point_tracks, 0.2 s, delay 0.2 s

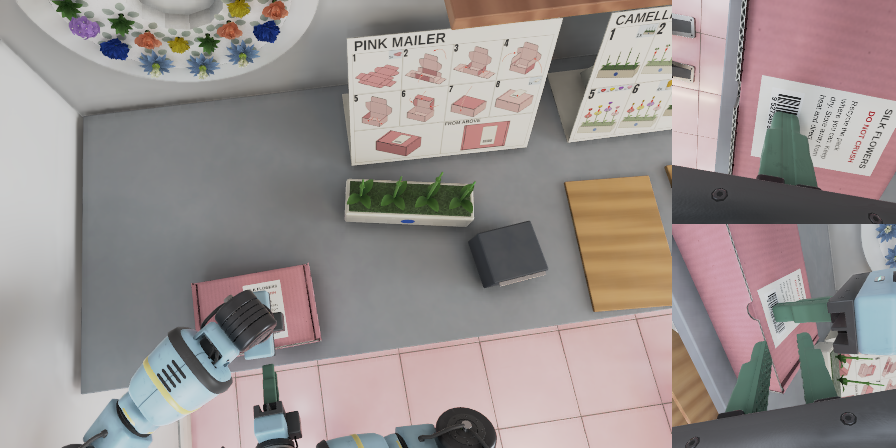R -119 274 836, -16 -71 69, -6 -69 -72, 24. L -137 203 903, 0 27 96, -14 -95 27, 0. Base. Camera 1015, 0 -27 -96
0: (273.9, 443.8, 0.754)
1: (271.1, 380.2, 0.852)
2: (267.1, 369.4, 0.820)
10: (254.7, 323.2, 0.788)
11: (264.4, 321.7, 0.906)
12: (265.4, 332.1, 0.901)
base: (0.000, 0.000, 0.000)

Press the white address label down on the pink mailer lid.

0: (273.8, 443.6, 0.754)
1: (271.0, 380.1, 0.853)
2: (267.1, 369.3, 0.821)
10: (251.9, 318.2, 0.771)
11: (261.2, 307.6, 0.895)
12: (264.1, 339.3, 0.878)
